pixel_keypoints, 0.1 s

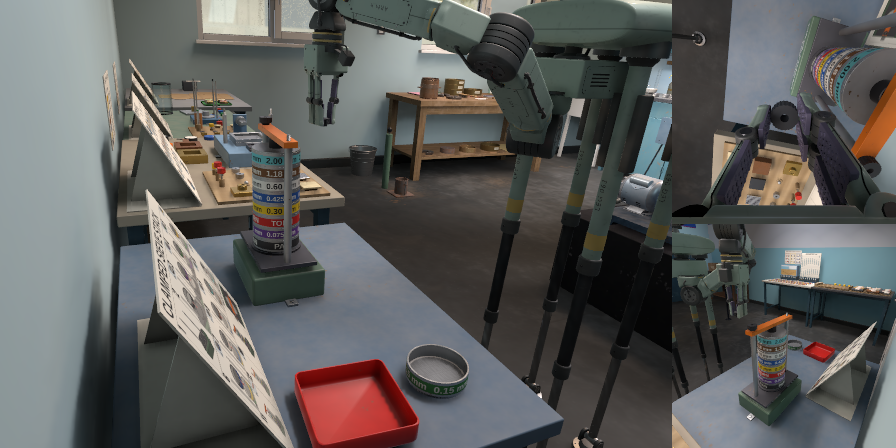R -27 -241 1039, -5 93 36, -81 17 -57, 26. Base. Camera 525, 5 -93 -37

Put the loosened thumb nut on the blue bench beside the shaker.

R492275534497356529482358538
